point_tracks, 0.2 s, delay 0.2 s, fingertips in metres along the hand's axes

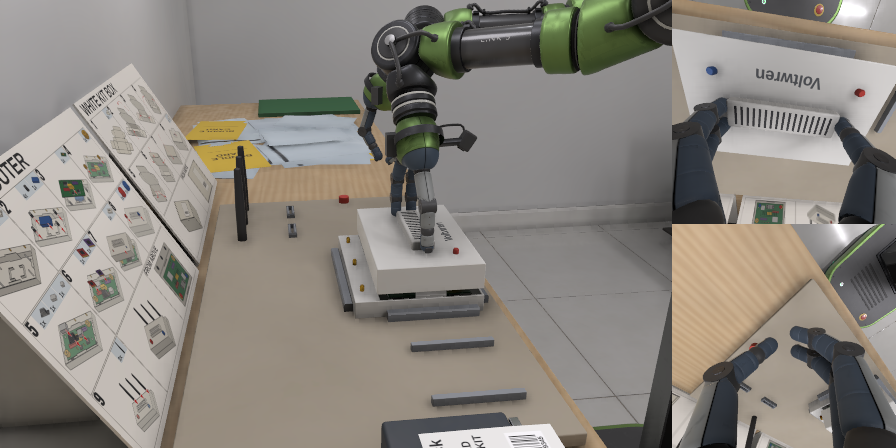R 94 -134 1193, 2 93 37, 85 18 -49, 13, tips 0 -16 145, 12 15 146, -12 14 146. L 112 -1 887, 3 92 38, 14 38 -92, 114, tips 0 65 145, 12 -66 147, -12 -67 146. Base. Camera 435, -1 -93 -38
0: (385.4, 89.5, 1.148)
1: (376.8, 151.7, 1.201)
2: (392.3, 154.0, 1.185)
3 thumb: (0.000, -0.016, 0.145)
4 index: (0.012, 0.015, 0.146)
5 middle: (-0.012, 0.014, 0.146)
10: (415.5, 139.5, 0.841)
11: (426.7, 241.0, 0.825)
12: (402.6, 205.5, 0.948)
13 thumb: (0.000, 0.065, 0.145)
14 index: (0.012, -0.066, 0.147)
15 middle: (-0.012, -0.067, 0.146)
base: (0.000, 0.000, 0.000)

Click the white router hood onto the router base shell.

0: (385.4, 89.6, 1.148)
1: (376.8, 151.8, 1.202)
2: (392.3, 154.0, 1.185)
10: (414.9, 145.9, 0.844)
11: (425.0, 244.8, 0.835)
12: (403.3, 212.7, 0.945)
13 thumb: (0.000, 0.040, 0.148)
14 index: (0.012, -0.045, 0.150)
15 middle: (-0.012, -0.044, 0.149)
